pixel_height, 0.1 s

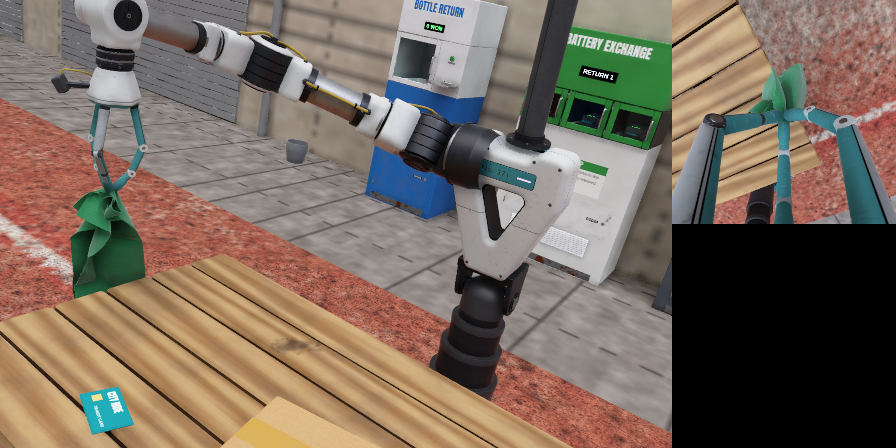R -335 384 1003, 0 100 0, 9 0 100, 1, tips 0 -8 198, 6 2 200, -5 3 200. Base. Camera 589, 6 36 93, 99 -17 0

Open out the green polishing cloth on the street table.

R130194205500484500510t500512496i481491491m519490491 B500500500
